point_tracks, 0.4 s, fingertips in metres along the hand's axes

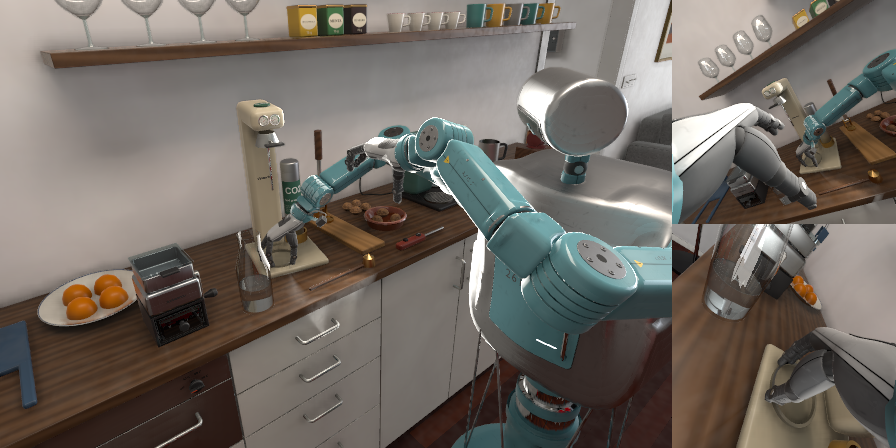R -149 103 1185, 1 90 43, -99 8 -13, 49, tips 14 21 127, 20 77 127, 4 93 125. L 81 -89 859, -12 57 81, 72 62 -32, 96, tips 15 12 123, 21 -106 124, 4 -106 125. Camera 630, -4 -90 -43
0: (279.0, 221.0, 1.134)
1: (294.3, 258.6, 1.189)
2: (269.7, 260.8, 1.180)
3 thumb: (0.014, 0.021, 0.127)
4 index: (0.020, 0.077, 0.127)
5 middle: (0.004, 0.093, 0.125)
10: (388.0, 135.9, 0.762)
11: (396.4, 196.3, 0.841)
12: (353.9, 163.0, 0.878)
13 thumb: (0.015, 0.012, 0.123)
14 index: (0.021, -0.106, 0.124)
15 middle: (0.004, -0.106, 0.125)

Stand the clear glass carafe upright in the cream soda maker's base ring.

0: (278.8, 216.8, 1.133)
1: (299.5, 254.0, 1.189)
2: (265.2, 257.3, 1.178)
3 thumb: (0.015, 0.002, 0.124)
4 index: (0.021, 0.092, 0.125)
5 middle: (0.004, 0.092, 0.125)
10: (387.6, 135.9, 0.762)
11: (396.0, 196.3, 0.841)
12: (353.6, 163.1, 0.879)
